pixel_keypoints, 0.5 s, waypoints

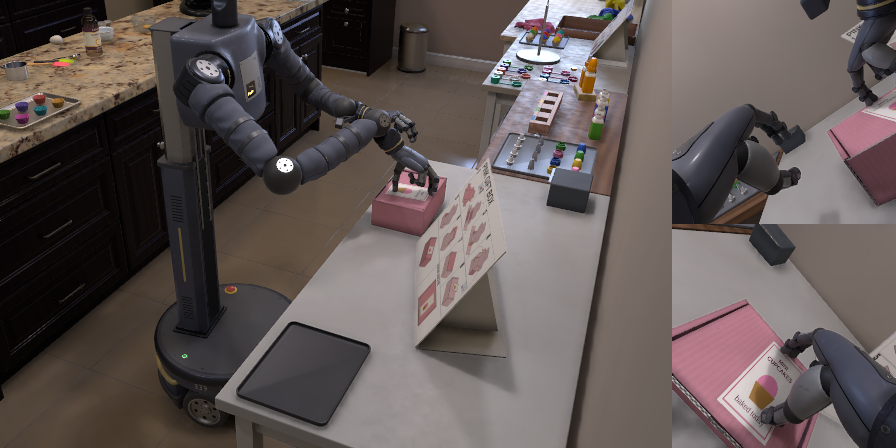R 213 -98 1860, 0 86 51, 99 6 -10, 81, tips 15 -2 124, 24 94 125, 6 96 125, -10 40 66, -21 39 60. L 208 -243 2018, 62 78 7, -63 44 64, 40, tips 15 -20 124, 24 -75 125, 7 -74 125, -10 -40 66, -22 -39 59. Base. Camera 964, 3 -86 -52

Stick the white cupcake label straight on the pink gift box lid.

R578375489554433489595437489t500501500i500501500m501501501r500500500l500500500 L545329503561385505577367502t500500500i500500500m500500500r500500500l500500500 B500500500
